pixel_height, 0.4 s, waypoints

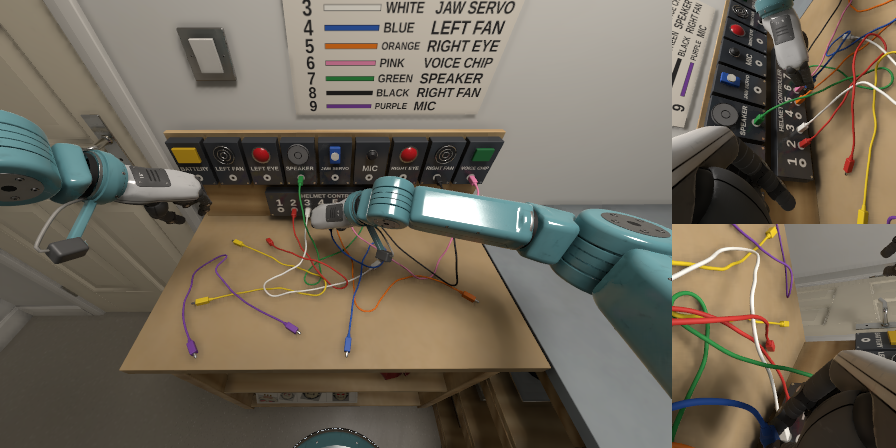R -12 408 396, 3 79 61, -100 0 5, 0, tips 13 40 123, 19 60 126, 6 35 72. L -267 298 313, -24 91 34, -81 0 -58, 11, tips 15 -28 124, 15 -65 126, 7 -43 74. Base. Head 0 46. Camera 494, 0 72 70, 100 0 0

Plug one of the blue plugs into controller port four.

R320221063501500500500t506524489i501475490m500500500 L189214196500500500499t500499501i500500500m500500500 E501500
